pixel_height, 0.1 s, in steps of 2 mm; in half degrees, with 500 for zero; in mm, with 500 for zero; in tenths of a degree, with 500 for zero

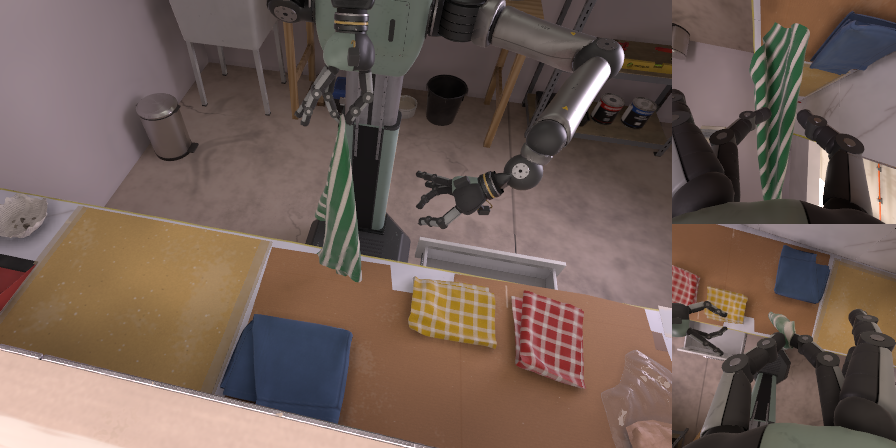R 21 507 648, -5 91 -40, -99 -9 -10, 0, tips 0 -7 145, 23 78 145, 0 7 149, -23 87 142. L 215 778 632, -79 61 3, -3 0 -100, 30, tips 0 25 145, 23 -103 129, 0 -23 147, -23 -102 129. Base. Camera 1979, 0 79 61, 100 -1 0

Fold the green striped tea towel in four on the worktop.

R345115736500500500501t500525485i500500500m500460473r500501499 L423211601500500500501t500501500i500500500m500499500r500500499 B500500500
